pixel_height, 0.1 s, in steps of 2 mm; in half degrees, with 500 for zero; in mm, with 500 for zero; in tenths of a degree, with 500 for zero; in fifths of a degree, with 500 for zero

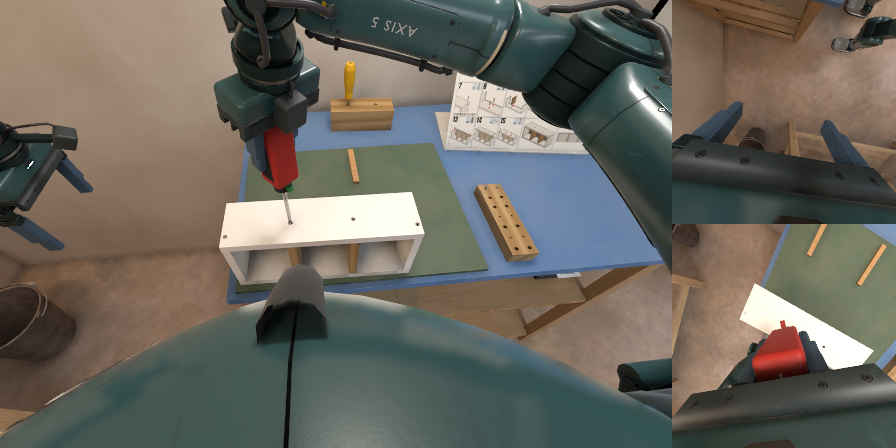R -87 284 333, -14 98 13, 70 0 72, 42. L -444 396 312, 1 100 1, 9 1 -100, 110. Base. Head -6 54. Camera 1406, 0 81 59, 100 0 0

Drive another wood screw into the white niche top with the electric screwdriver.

R274156555500502500490 L068212504500500500500 B500500500 E500500
